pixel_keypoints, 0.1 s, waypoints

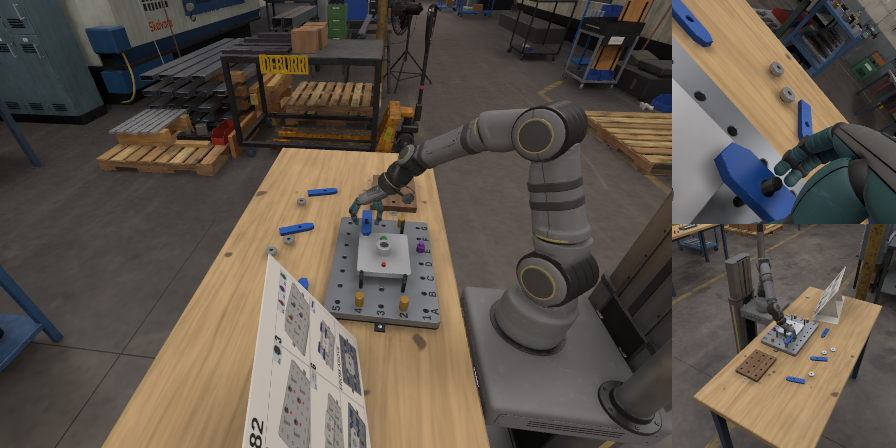R 87 -9 932, 1 79 62, -99 -6 9, 43, tips 13 12 105, 18 67 105, 4 67 106. Base. Camera 633, -1 -79 -61

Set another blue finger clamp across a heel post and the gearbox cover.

R532430486541487487519484487t500500500i500500500m500500500 B500501500
